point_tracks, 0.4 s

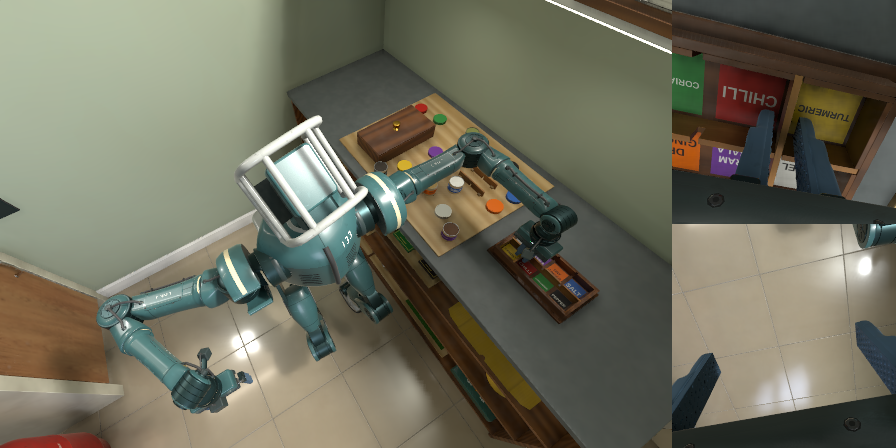R -293 460 827, 8 51 86, 86 -48 20, 110. L 585 98 945, 10 52 85, -50 -71 49, 18. Base. Camera 947, -10 -51 -86
0: (208.6, 389.6, 0.724)
1: (205.5, 405.5, 0.814)
2: (249.6, 377.5, 0.840)
10: (540.6, 235.8, 0.843)
11: (517.4, 249.8, 0.954)
12: (527.1, 259.0, 0.935)
base: (0.000, 0.000, 0.000)

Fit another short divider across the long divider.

10: (542.1, 219.1, 0.827)
11: (518.2, 236.2, 0.937)
12: (528.2, 243.3, 0.922)
